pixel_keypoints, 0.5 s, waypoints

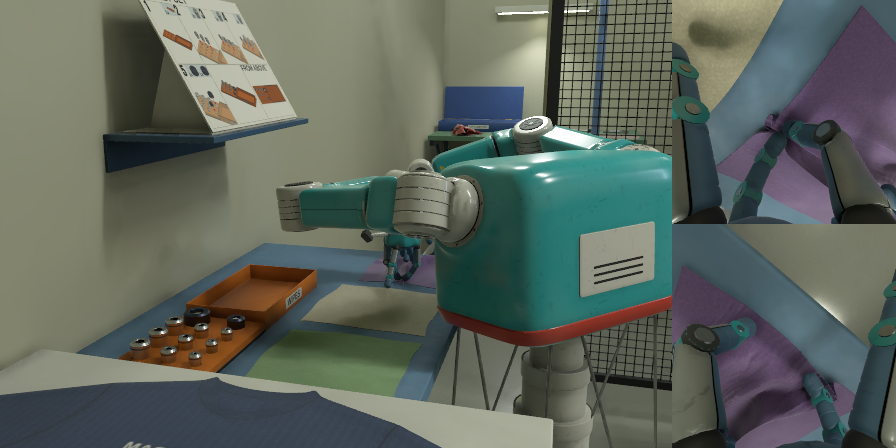R 214 79 1818, 0 97 22, 91 10 -41, 60, tips 0 -40 123, 96 0 109, 0 34 122, -96 0 108. L 153 122 1619, 2 98 22, -90 -8 42, 0, tips 0 8 123, 91 0 113, 0 -6 121, -94 0 111. Base. Camera 488, -1 -98 -22

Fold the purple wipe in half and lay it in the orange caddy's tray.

R582479500576545494586546506t500524492i494500505m500470489r508500506 L564504500558577501569580499t500500500i503500497m500497502r498500498 B500500500
